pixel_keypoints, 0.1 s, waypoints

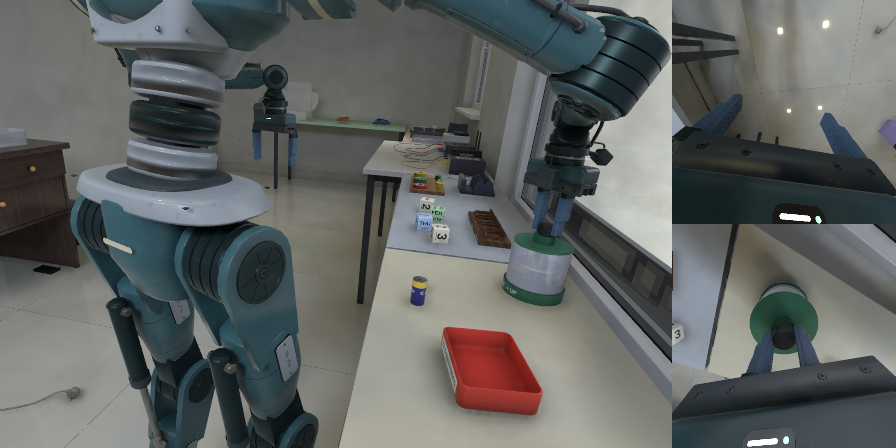R 401 4 757, -6 94 32, 47 31 -83, 29. L -170 -183 1103, -6 94 33, -85 -22 48, 110. Base. Camera 369, 6 -94 -33

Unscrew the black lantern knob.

R725408500705500485715504516 L438333500 B500500500
